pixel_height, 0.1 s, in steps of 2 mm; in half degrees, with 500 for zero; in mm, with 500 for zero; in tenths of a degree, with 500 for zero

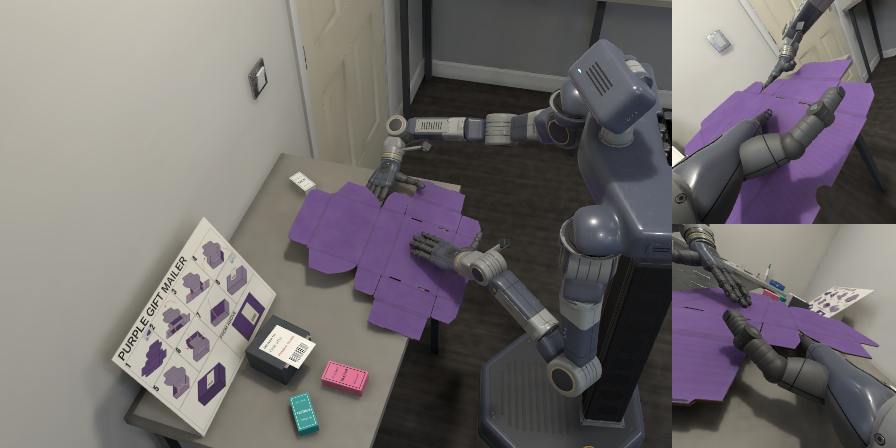R 14 1535 1452, 1 91 -42, -50 -36 -79, 95, tips 118 38 43, 27 144 97, 4 153 103, -17 144 98, -39 123 85. L 147 1526 1214, -14 96 25, 61 28 -74, 96, tips 118 -38 43, 27 -145 95, 4 -153 103, -18 -144 97, -38 -123 85. Base. Camera 2377, -7 74 67, 100 9 0

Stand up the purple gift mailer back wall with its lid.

R389207421500500500499t500500501i500502498m500500499r500500500l501500499 L442266418503494498500t499500500i500500498m500496495r500500500 B500500500
